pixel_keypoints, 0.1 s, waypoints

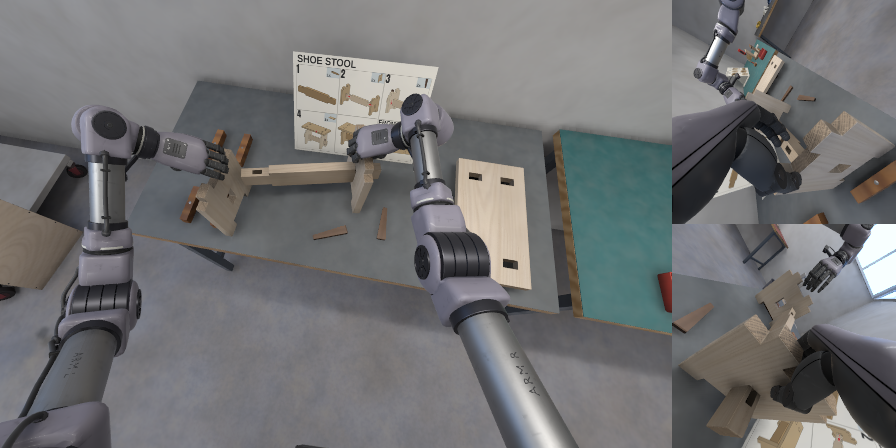R 74 -186 775, -18 2 98, -98 6 -18, 18, tips 15 29 124, 22 62 126, 5 62 125, -12 62 122, -31 62 109. L -317 -132 688, 7 3 100, -98 -21 8, 47, tips 15 -16 124, 23 -78 126, 5 -78 125, -14 -78 122, -34 -77 109. Base. Camera 831, 0 -36 -93

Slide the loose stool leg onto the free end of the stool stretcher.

R540381502530401500522401503t503529489i499482493m500491497r499495498l502496499 L349411546368425537388432539t500494500i499507500m500507500r500507500l501508500 B500500500
